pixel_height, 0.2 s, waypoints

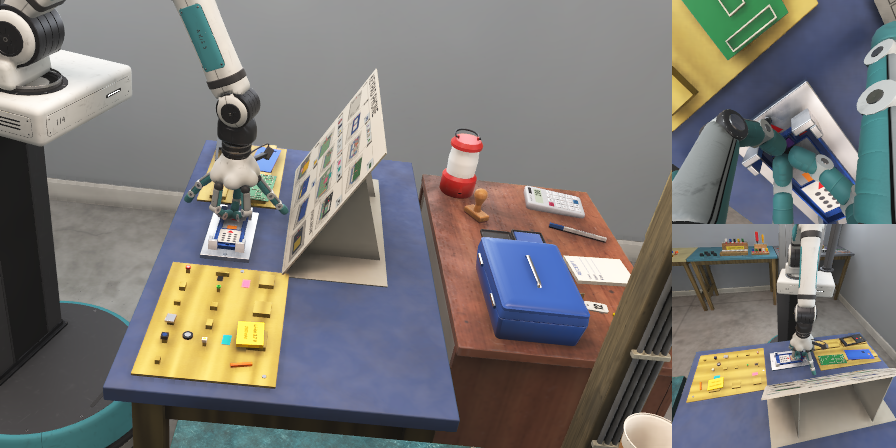R -130 773 1299, 0 100 4, -4 4 -100, 6, tips 0 -11 133, 105 -34 136, 7 9 133, -7 8 133, -103 -34 136. Base. Camera 786, 6 51 86, 99 -12 0

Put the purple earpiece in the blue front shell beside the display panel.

R233214014500500500505t500497500i502499498m501503500r499503500l497499498 B500500500
